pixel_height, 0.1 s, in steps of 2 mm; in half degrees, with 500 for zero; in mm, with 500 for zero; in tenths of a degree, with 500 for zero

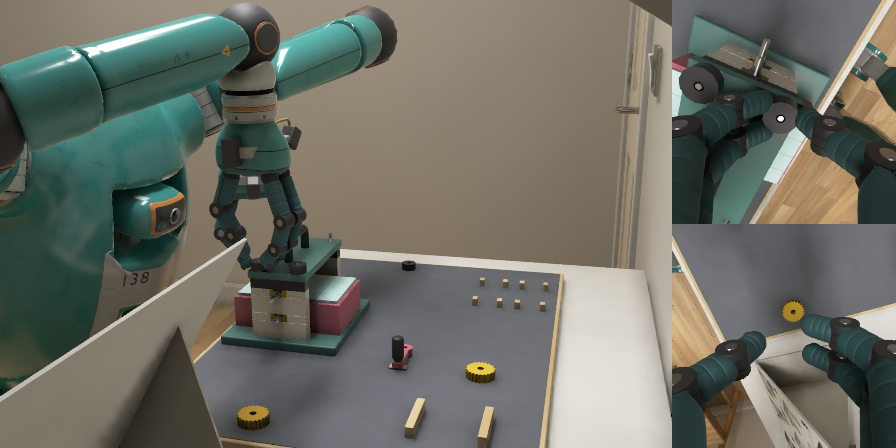R -96 275 886, 0 100 0, 86 0 -51, 24, tips 0 -21 146, 12 20 146, -12 20 147. L -116 345 1066, 1 100 1, -100 1 -7, 14, tips 0 16 145, 12 -16 146, -12 -15 146. Base. Camera 1285, -1 27 96, 100 2 0

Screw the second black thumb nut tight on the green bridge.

R257247505500500500501t500500500i500500500m500500500 L257256470501557501486t500486494i500511496m500510496 B500500500
